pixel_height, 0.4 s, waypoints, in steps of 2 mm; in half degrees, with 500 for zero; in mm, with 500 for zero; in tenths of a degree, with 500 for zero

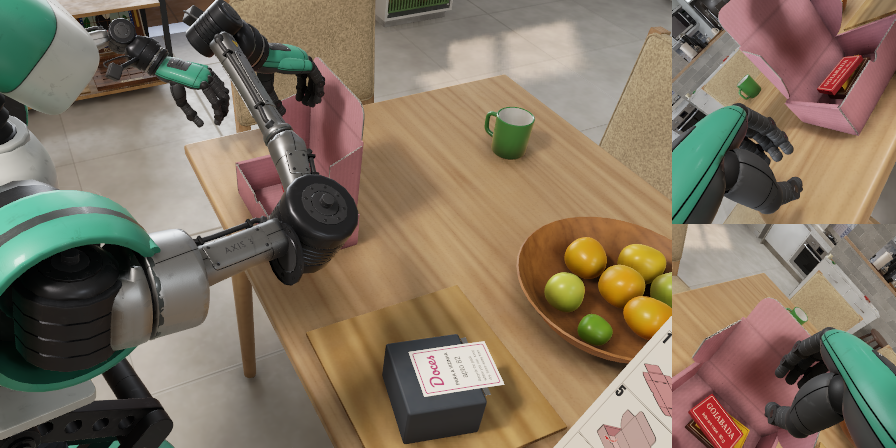R -58 581 984, 16 98 11, 75 -19 64, 28, tips 15 25 125, 21 68 125, 4 69 125, -12 69 122, -27 71 109. L -234 725 1150, 31 95 -5, -94 31 16, 26, tips 15 -26 124, 21 -67 125, 4 -68 126, -13 -68 122, -27 -70 109. Base. Camera 1591, 2 65 76, 100 -3 0

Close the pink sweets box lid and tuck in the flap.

R308074527507527495501t500499500i500500500m500500500r500500500 L207118433500499500499t500500500i500501500m500500500r500499500l500499501 B500500500
